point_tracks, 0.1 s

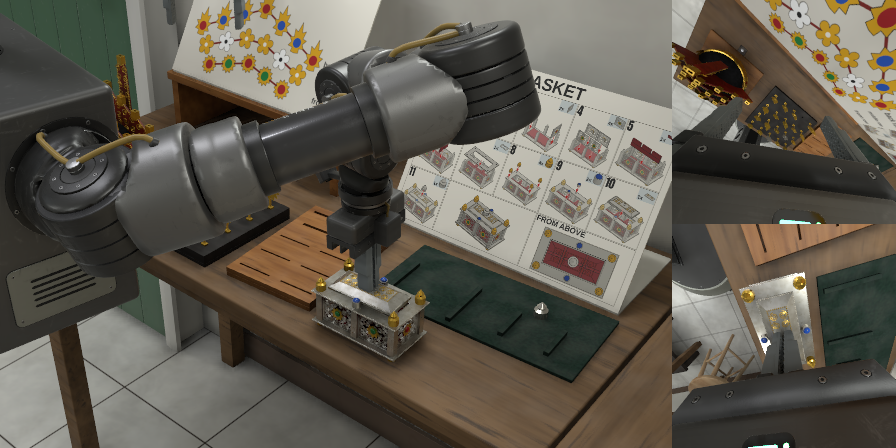R 44 75 1211, 5 84 54, 63 -45 64, 3. L -224 -351 1525, 0 85 52, 98 11 -17, 110. Base. Camera 788, 1 -85 -52
0: (365.0, 203.0, 1.146)
1: (362.2, 282.5, 1.204)
2: (372.7, 274.1, 1.219)
10: (198.8, -53.3, 1.462)
11: (240.7, 20.4, 1.514)
12: (168.1, 15.3, 1.536)
base: (0.000, 0.000, 0.000)

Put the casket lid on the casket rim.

0: (367.5, 203.0, 1.149)
1: (361.9, 282.0, 1.207)
2: (370.8, 275.3, 1.220)
10: (198.5, -53.4, 1.463)
11: (240.4, 20.3, 1.514)
12: (167.8, 15.3, 1.536)
